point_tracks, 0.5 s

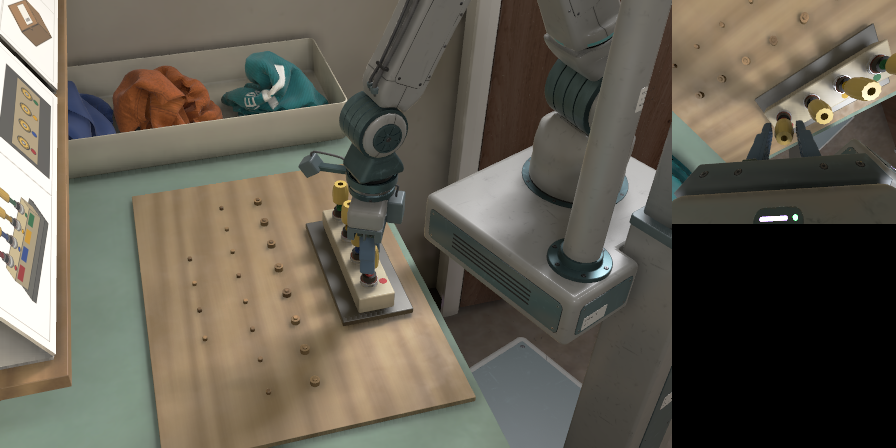R 49 46 1150, 1 78 63, 20 -62 76, 33. Base. Camera 867, 0 -78 -63
0: (370.7, 188.4, 1.074)
1: (365.8, 267.0, 1.129)
2: (372.0, 243.2, 1.170)
base: (0.000, 0.000, 0.000)

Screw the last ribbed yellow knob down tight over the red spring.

0: (370.1, 187.8, 1.075)
1: (384.1, 261.5, 1.137)
2: (353.7, 247.6, 1.162)
